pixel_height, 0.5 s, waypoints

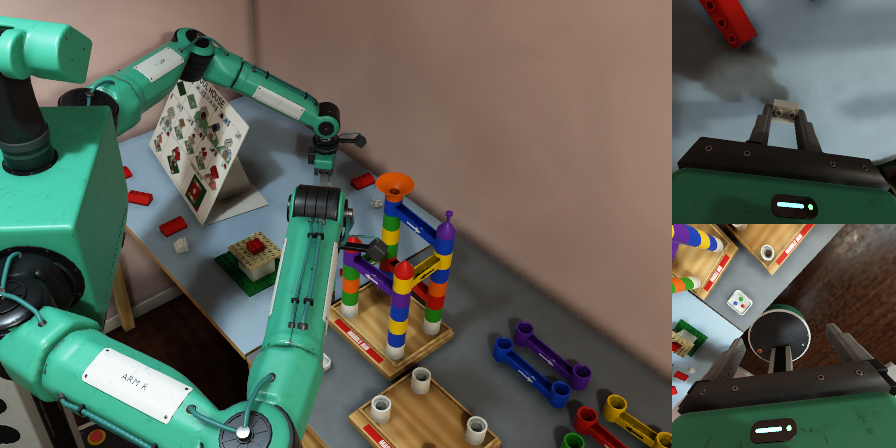R -14 866 793, 0 100 0, 8 0 -100, 110. L -6 1188 1539, 0 100 0, -10 0 -99, 30. Base. Camera 1234, 1 65 76, 100 -2 0

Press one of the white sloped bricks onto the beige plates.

R316308368500500500500 L313182095500559500489 B500500500
